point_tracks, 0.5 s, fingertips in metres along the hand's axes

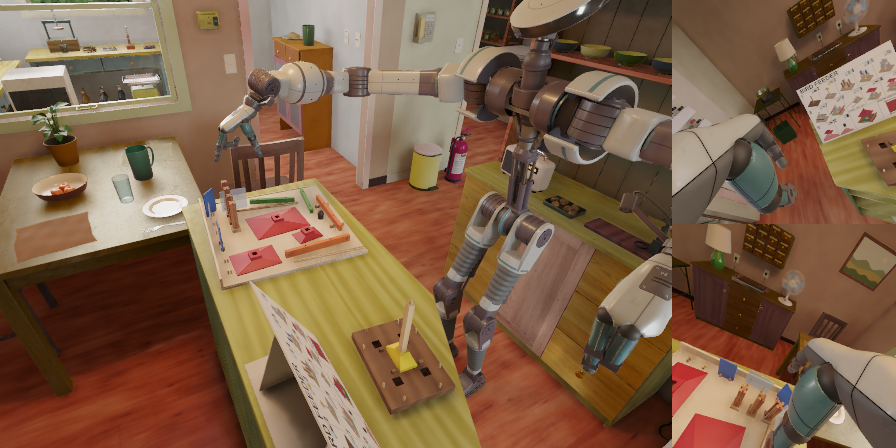R -336 -236 1323, 1 87 48, -94 17 -28, 85, tips 21 -14 152, 22 129 153, 9 55 93. L 394 193 573, -3 83 56, 77 -34 54, 15, tips 21 -33 153, 23 -83 155, 8 -54 93. Base. Camera 822, 2 -83 -56
0: (232.4, 119.1, 1.265)
1: (252.8, 152.4, 1.338)
2: (221.6, 156.1, 1.308)
3 thumb: (0.021, -0.014, 0.152)
4 index: (0.022, 0.129, 0.153)
5 middle: (0.009, 0.055, 0.093)
10: (637.7, 294.8, 0.505)
11: (604.4, 346.9, 0.582)
12: (594.9, 359.2, 0.564)
13 thumb: (0.021, -0.033, 0.153)
14 index: (0.023, -0.083, 0.155)
15 middle: (0.008, -0.054, 0.093)
base: (0.000, 0.000, 0.000)

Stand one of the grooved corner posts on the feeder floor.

0: (227.8, 122.0, 1.251)
1: (247.1, 155.5, 1.330)
2: (215.4, 158.1, 1.299)
10: (637.5, 295.4, 0.506)
11: (604.2, 347.4, 0.583)
12: (594.8, 359.4, 0.564)
14 index: (0.023, -0.082, 0.155)
